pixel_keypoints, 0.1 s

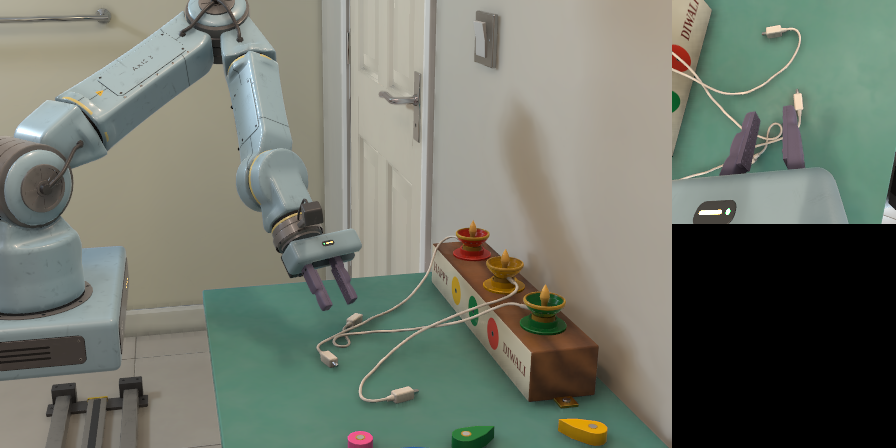R -11 100 1178, 41 83 -38, -84 18 -51, 28. Camera 533, -1 -95 -31

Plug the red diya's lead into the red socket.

R444518502491627500459639501
